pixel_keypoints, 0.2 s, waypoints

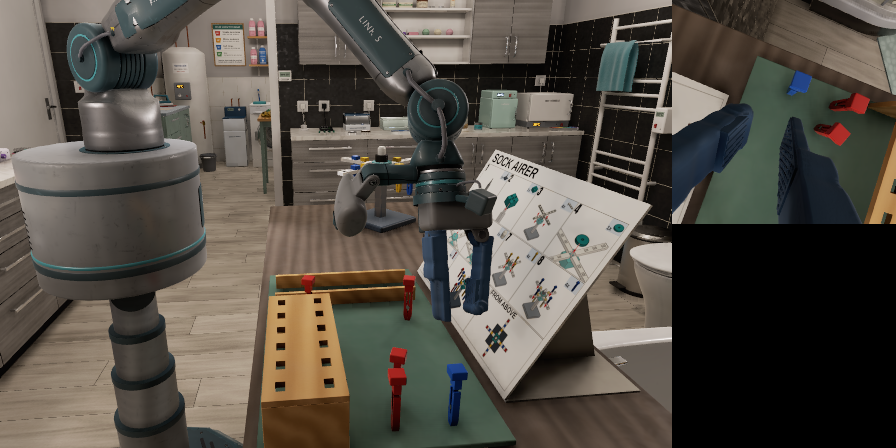R 139 109 583, 4 100 -5, -98 3 -17, 28. Base. Camera 413, -1 -95 -31

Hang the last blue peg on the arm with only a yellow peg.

R611527390637686375600690380 B501500500
